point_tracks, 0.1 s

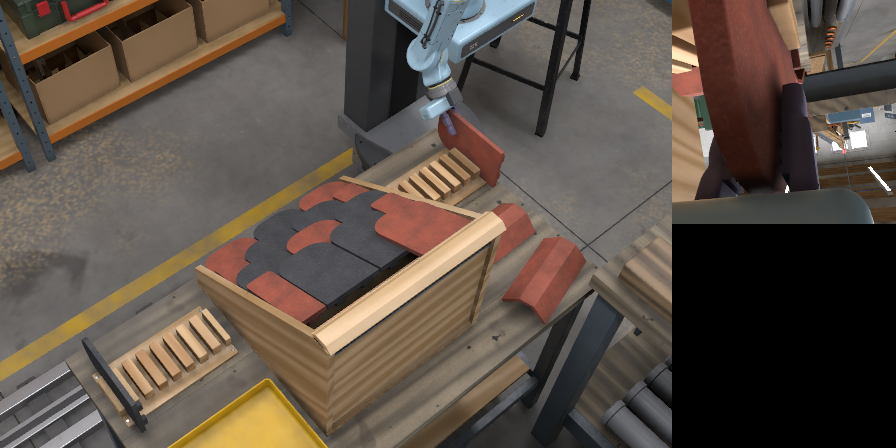R 308 -246 2212, 44 86 26, 78 -51 38, 20. Base. Camera 1723, 2 -59 -81
0: (438.5, 81.2, 2.181)
1: (452.3, 128.2, 2.204)
2: (463.8, 120.8, 2.219)
base: (0.000, 0.000, 0.000)

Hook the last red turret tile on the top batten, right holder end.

0: (437.6, 81.5, 2.180)
1: (451.3, 128.6, 2.203)
2: (462.9, 121.2, 2.218)
